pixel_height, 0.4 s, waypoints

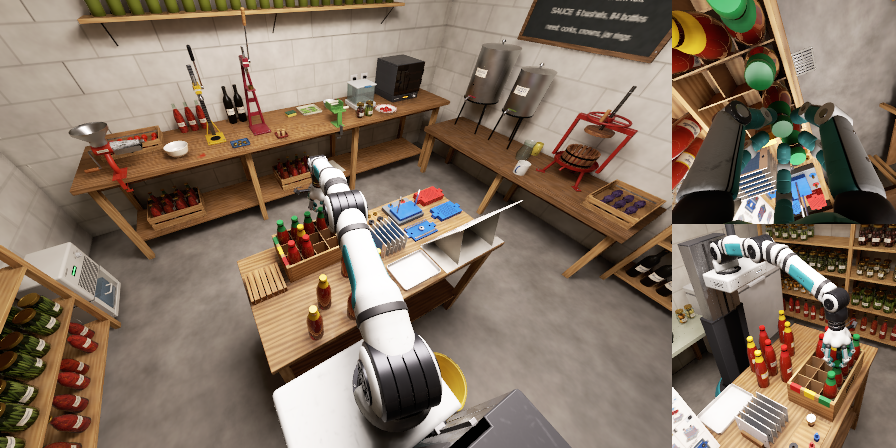R -72 772 866, -1 99 14, 70 -9 71, 38, tips 0 -27 146, 25 -8 146, 16 22 146, -16 22 146, -26 -8 146. Base. Camera 1010, 0 72 70, 100 0 0

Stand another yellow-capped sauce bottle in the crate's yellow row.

R319204279499500500501t500500500i501500500m500501500r500500501l500499501
